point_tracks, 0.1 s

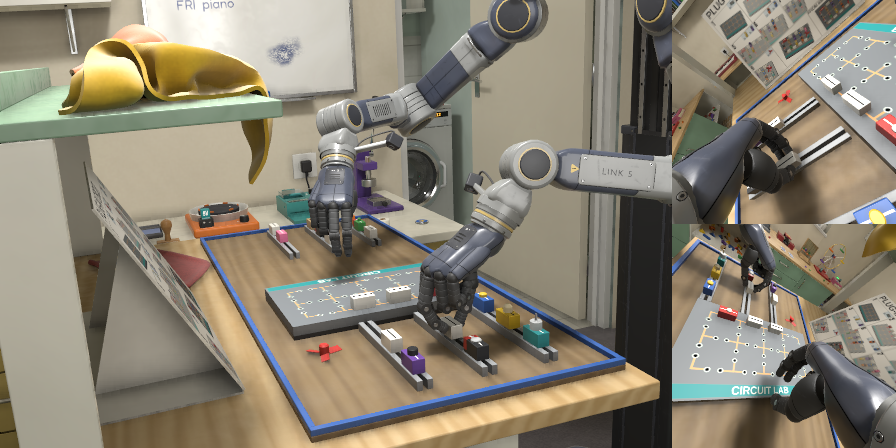R 15 38 1226, 6 97 23, -16 23 -96, 25, tips 15 27 124, 24 67 125, 6 67 125, -10 40 62, -21 39 57. L 160 133 981, 6 97 25, 95 -14 28, 13, tips 16 -34 124, 24 -63 125, 6 -62 125, -10 -40 64, -21 -39 58. Base. Camera 424, -6 -97 -24
0: (339.9, 176.8, 1.199)
1: (345.6, 241.3, 1.248)
2: (341.7, 248.1, 1.205)
3: (0.015, 0.027, 0.124)
4: (0.024, 0.067, 0.125)
5: (0.006, 0.067, 0.125)
6: (-0.010, 0.040, 0.062)
7: (-0.021, 0.039, 0.057)
10: (447.3, 235.6, 0.951)
11: (460.1, 316.2, 0.985)
12: (438.5, 320.4, 0.976)
13: (0.016, -0.034, 0.124)
14: (0.024, -0.063, 0.125)
15: (0.006, -0.062, 0.125)
16: (-0.010, -0.040, 0.064)
17: (-0.021, -0.039, 0.058)
base: (0.000, 0.000, 0.000)

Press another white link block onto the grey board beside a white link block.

0: (334.0, 170.9, 1.258)
1: (341.8, 232.5, 1.307)
2: (332.9, 238.8, 1.266)
4: (0.024, 0.066, 0.125)
6: (-0.010, 0.040, 0.064)
7: (-0.022, 0.039, 0.059)
10: (446.3, 221.7, 0.947)
11: (454.9, 304.0, 0.979)
12: (441.8, 306.3, 0.974)
13: (0.017, -0.054, 0.117)
14: (0.022, -0.053, 0.122)
15: (0.005, -0.052, 0.121)
16: (-0.010, -0.040, 0.061)
17: (-0.020, -0.040, 0.055)
